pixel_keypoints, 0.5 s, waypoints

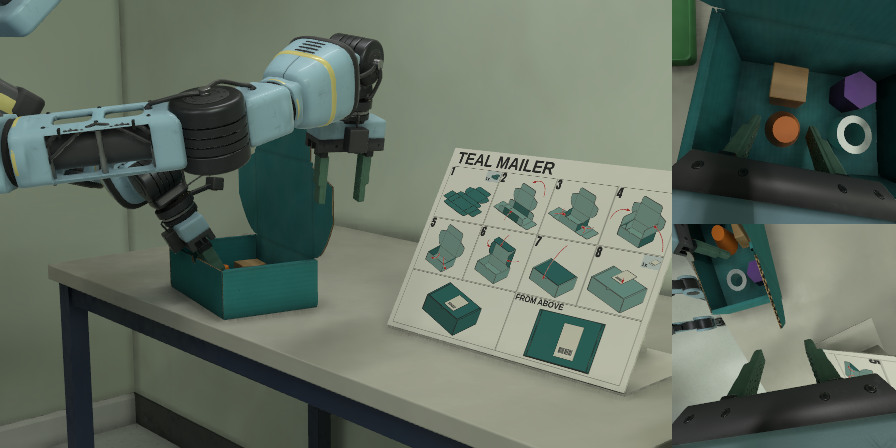R 6 -46 1629, -10 94 32, 90 -6 44, 56. L -204 86 1841, 47 81 34, 37 16 -91, 64. Base. Camera 1235, -1 -98 -18

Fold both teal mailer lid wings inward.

R510340500 L345407508373508497380491500 B500500500
